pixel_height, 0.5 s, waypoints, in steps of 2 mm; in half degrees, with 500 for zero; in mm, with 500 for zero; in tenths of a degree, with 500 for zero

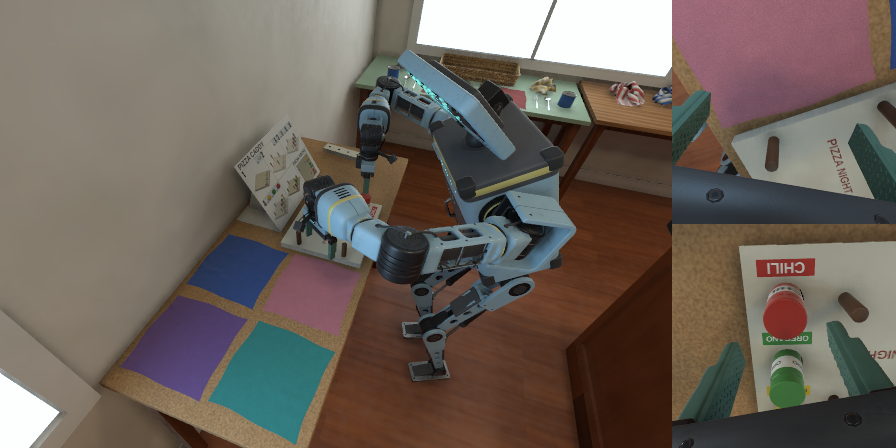R 138 796 1047, 1 100 0, -13 0 -99, 66. L -27 787 729, 0 100 -1, -60 1 80, 110. Base. Camera 1749, 2 69 72, 100 -3 0

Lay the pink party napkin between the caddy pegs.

R366185477500519500500 L319243481500500500495 B500500500
